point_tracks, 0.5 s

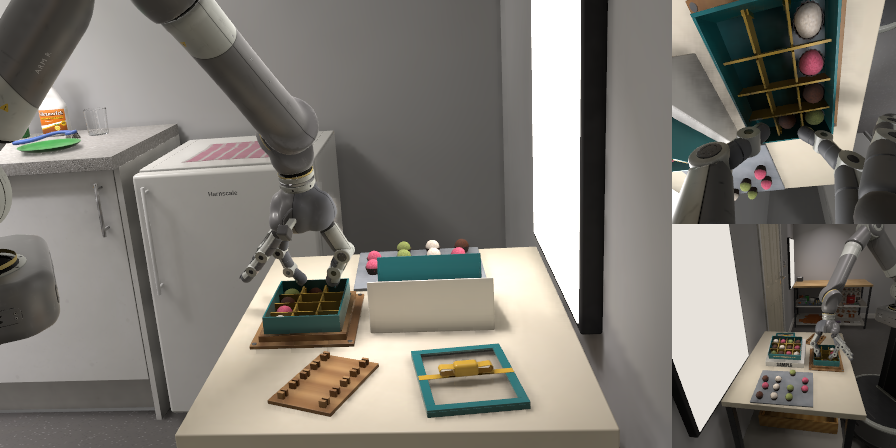R -36 89 1314, 15 87 47, -94 -3 35, 38, tips 0 -31 176, 30 121 160, 0 29 179, -30 123 158. Base. Camera 515, -9 -96 -28
0: (302.8, 213.9, 1.258)
1: (329.7, 274.1, 1.304)
2: (299.6, 272.5, 1.324)
3: (0.000, -0.031, 0.176)
4: (0.030, 0.121, 0.160)
5: (0.000, 0.029, 0.179)
6: (-0.030, 0.123, 0.158)
base: (0.000, 0.000, 0.000)

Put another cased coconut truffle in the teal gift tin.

0: (304.8, 205.7, 1.284)
1: (340.1, 266.8, 1.297)
2: (310.3, 272.3, 1.321)
3: (0.000, -0.033, 0.176)
4: (0.030, 0.126, 0.156)
5: (0.000, 0.030, 0.179)
6: (-0.030, 0.124, 0.158)
